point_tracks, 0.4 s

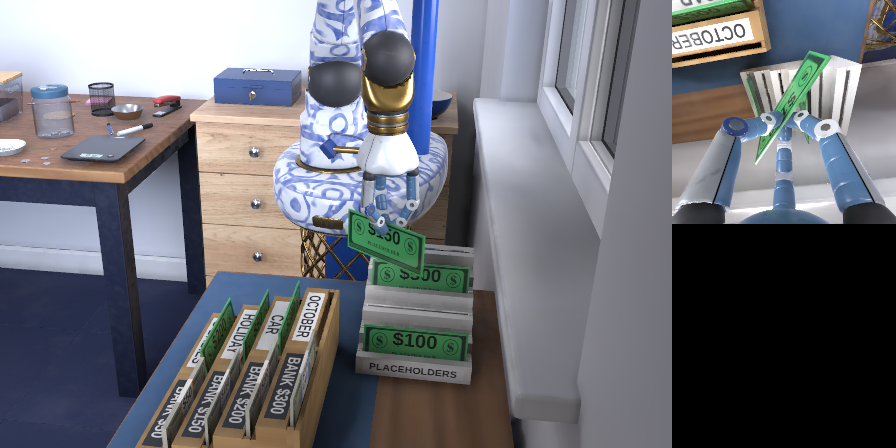R 78 1 1128, 2 92 40, 73 -29 62, 0, tips 0 -10 146, 5 3 146, -5 4 146. Base. Camera 650, 1 -92 -39
0: (386.4, 148.2, 1.080)
1: (381.5, 225.5, 1.122)
2: (390.5, 221.7, 1.134)
3: (0.000, -0.010, 0.146)
4: (0.005, 0.003, 0.146)
5: (-0.005, 0.004, 0.146)
base: (0.000, 0.000, 0.000)

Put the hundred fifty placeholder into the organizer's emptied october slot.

0: (364.5, 157.2, 1.051)
1: (352.8, 237.5, 1.089)
2: (378.4, 231.5, 1.106)
3: (0.000, 0.012, 0.133)
4: (-0.021, -0.012, 0.123)
5: (0.020, -0.011, 0.123)
